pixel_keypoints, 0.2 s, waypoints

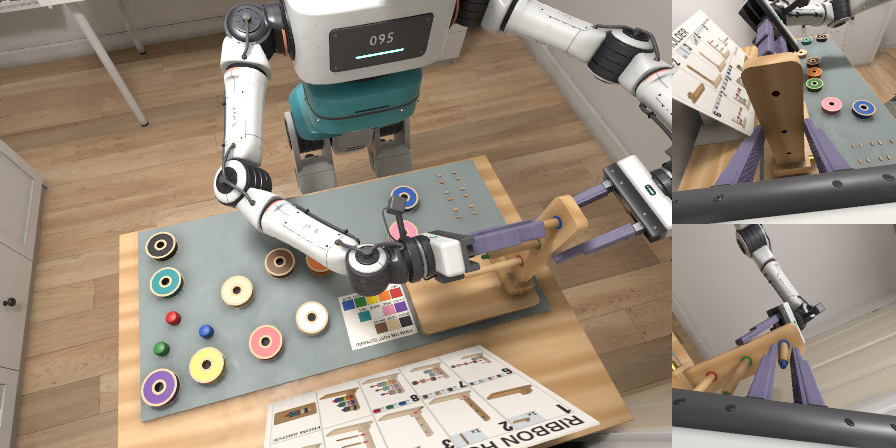R 297 9 604, 97 -23 10, 11 6 -99, 20. L 367 25 672, -79 46 40, -25 -85 47, 60. Base. Camera 799, -1 -48 -88

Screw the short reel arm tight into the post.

R618534501685506493697507509 L788470500702495496722547503 B500500500
